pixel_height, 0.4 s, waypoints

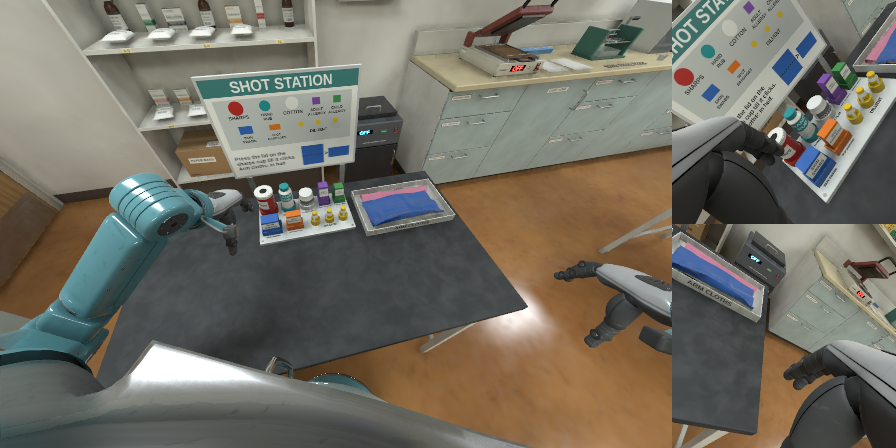R 435 406 139, 0 100 0, 23 0 97, 96, tips 15 -13 123, 22 106 124, 4 106 126. L -218 407 317, 0 100 5, -6 5 -100, 96, tips 15 12 123, 21 -106 124, 4 -106 125. Base. Camera 609, 0 78 63, 100 0 0

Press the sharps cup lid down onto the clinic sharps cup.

done
